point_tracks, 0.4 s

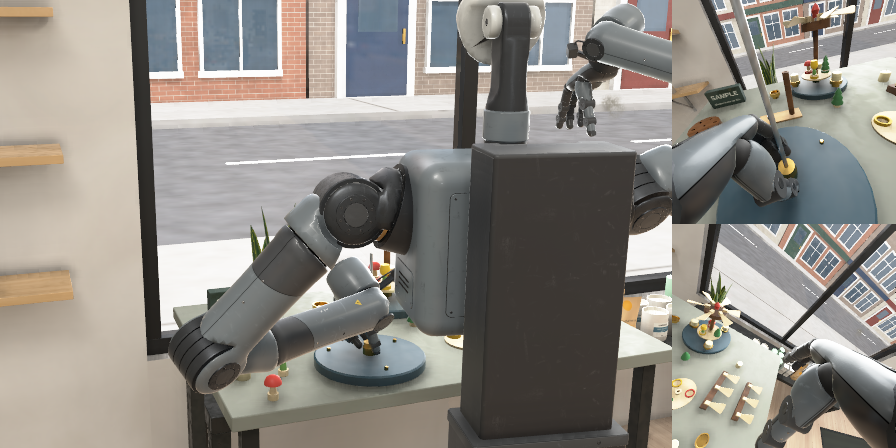R 482 -195 1700, -1 97 24, -17 -24 96, 96, tips 17 -13 122, 29 106 123, 6 107 125, -18 107 121. L 63 232 1666, 37 83 41, 47 21 -85, 33, tips 17 -22 124, 26 -71 124, 6 -71 124, -13 -40 67. Base. Camera 670, 1 -97 -24
0: (581.4, 63.9, 1.671)
1: (590.1, 128.8, 1.644)
2: (564.3, 121.4, 1.755)
3: (0.017, -0.013, 0.122)
4: (0.029, 0.106, 0.123)
5: (0.006, 0.107, 0.125)
6: (-0.018, 0.107, 0.121)
10: (344.7, 292.6, 1.617)
11: (374.2, 346.1, 1.644)
12: (360.4, 337.2, 1.689)
13: (0.017, -0.022, 0.124)
14: (0.026, -0.071, 0.124)
15: (0.006, -0.071, 0.124)
16: (-0.013, -0.040, 0.067)
base: (0.000, 0.000, 0.000)

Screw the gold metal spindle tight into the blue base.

0: (581.3, 64.1, 1.672)
1: (590.1, 129.0, 1.645)
2: (564.3, 121.6, 1.756)
10: (363.2, 297.6, 1.592)
11: (380.9, 343.6, 1.660)
12: (354.2, 341.1, 1.672)
